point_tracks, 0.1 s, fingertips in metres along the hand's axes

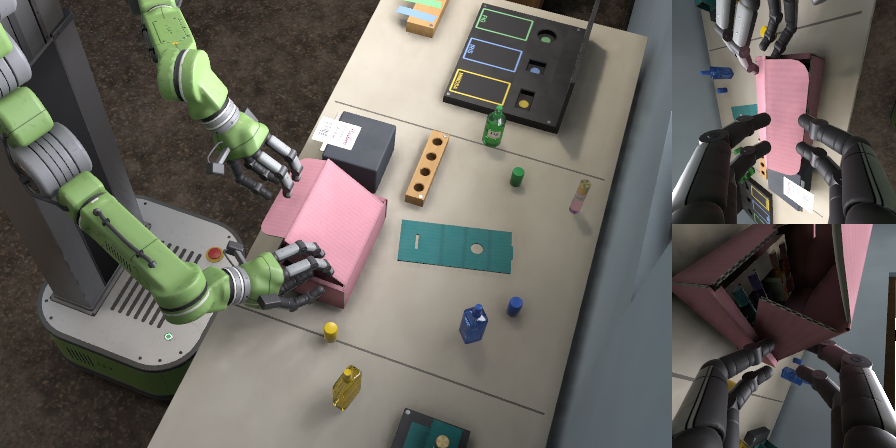R -33 84 1384, 78 -8 62, 36 -75 -55, 29, tips 18 -17 145, 18 28 148, -18 22 146, -18 -21 147. L -95 -68 1398, 54 64 55, -75 7 66, 30, tips 19 23 146, 18 -23 147, -18 -23 147, -18 23 147. Base. Camera 2094, 0 -55 -83
0: (255.2, 281.5, 1.309)
1: (310.2, 283.3, 1.397)
2: (320.4, 262.4, 1.370)
3 thumb: (0.018, -0.017, 0.145)
4 index: (0.018, 0.028, 0.148)
5 middle: (-0.018, 0.022, 0.146)
6 ring: (-0.018, -0.021, 0.147)
10: (235.9, 134.0, 1.332)
11: (268.8, 184.6, 1.415)
12: (289.3, 181.6, 1.382)
13 thumb: (0.019, 0.023, 0.146)
14 index: (0.018, -0.023, 0.147)
15 middle: (-0.018, -0.023, 0.147)
16 ring: (-0.018, 0.023, 0.147)
base: (0.000, 0.000, 0.000)

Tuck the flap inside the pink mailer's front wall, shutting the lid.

0: (255.2, 282.3, 1.312)
1: (310.2, 283.9, 1.399)
2: (319.9, 264.0, 1.374)
3 thumb: (0.018, -0.022, 0.146)
4 index: (0.018, 0.020, 0.146)
5 middle: (-0.018, 0.021, 0.146)
10: (237.1, 135.4, 1.333)
11: (269.7, 186.0, 1.415)
12: (290.3, 183.1, 1.382)
14 index: (0.018, -0.022, 0.146)
15 middle: (-0.018, -0.024, 0.147)
